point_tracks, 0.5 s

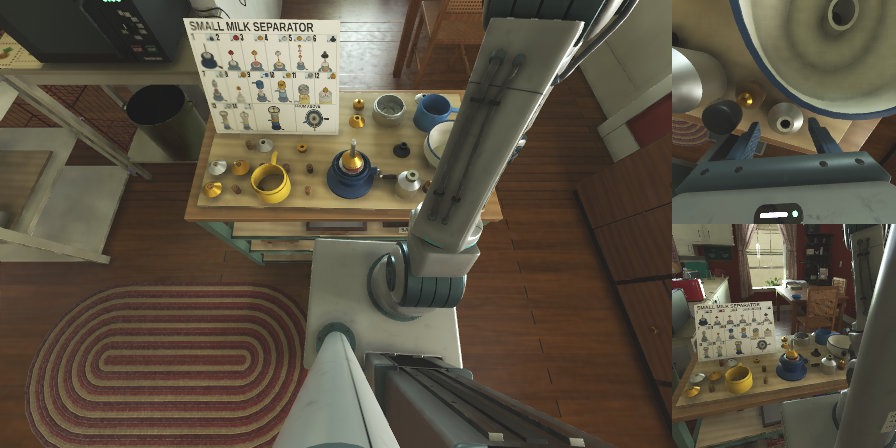R 346 -96 712, 0 36 93, 92 -37 15, 69. Base. Head 3 69. Camera 678, 0 -36 -93
0: (473.1, 167.1, 0.601)
1: (438.6, 195.9, 0.706)
2: (463.9, 185.5, 0.719)
base: (0.000, 0.000, 0.000)
head: (0.053, 1.201)

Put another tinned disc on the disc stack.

0: (469.0, 171.6, 0.622)
1: (436.1, 198.7, 0.728)
2: (460.7, 188.6, 0.741)
